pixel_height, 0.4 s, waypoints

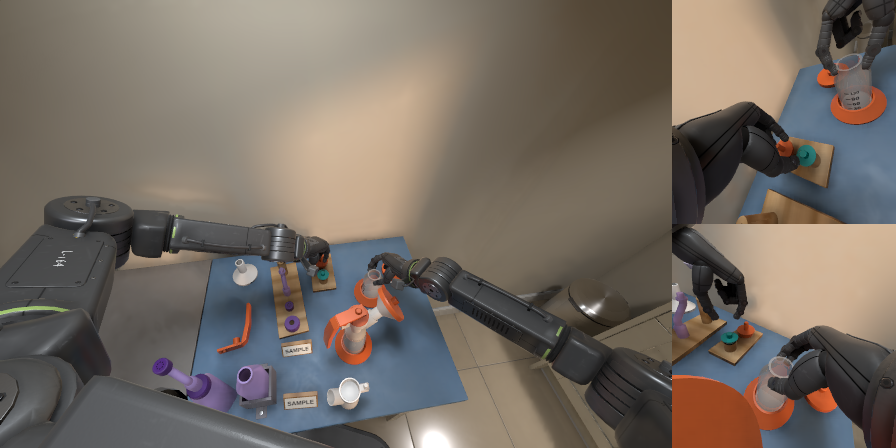R 104 625 355, -46 89 -3, -19 -7 98, 25, tips 15 23 104, 20 61 105, 6 62 105, -9 36 47, -18 35 43. L -42 624 393, 7 100 -6, -56 -1 -83, 13, tips 12 -21 104, 13 -57 105, 5 -37 63, -8 -34 56, -18 -33 51. Base. Camera 726, 0 76 65, 100 0 0

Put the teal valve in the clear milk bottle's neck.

R374276101500500500485t503532485i498481494m499482492r500499500l500500500 L320266086501500500499t500498500i500501500r500500500l500500500 B500500500
